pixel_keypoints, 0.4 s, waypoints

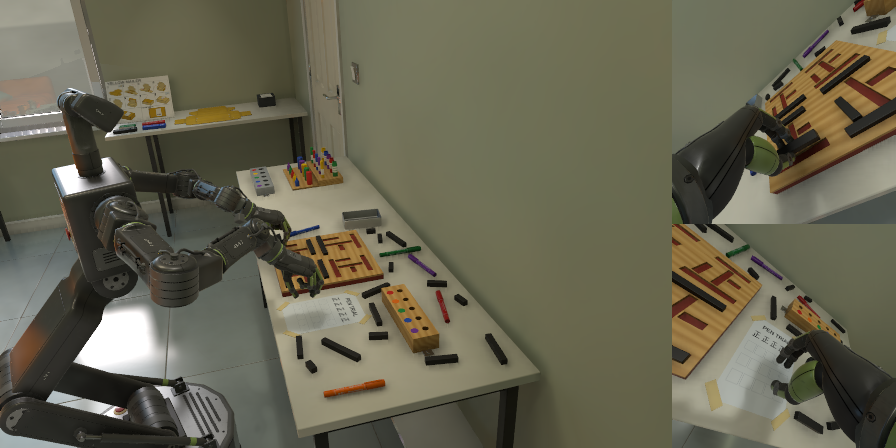R -85 179 1424, 9 90 43, 98 -15 11, 27, tips 15 26 124, 24 68 126, 6 68 126, -10 40 66, -22 39 60. L -179 58 1742, 26 83 49, -93 34 -9, 10, tips 15 -33 125, 25 -57 125, 5 -58 126, -10 -43 56, -22 -42 51. Base. Camera 832, -7 -90 -42

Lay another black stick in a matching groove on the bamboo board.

R443595391438662396461657395t500500500i500500500m500500500r500500500l500500500 L432478500440527500446524500t503483495i498509496m500508496r500500500l501501501 B500500500
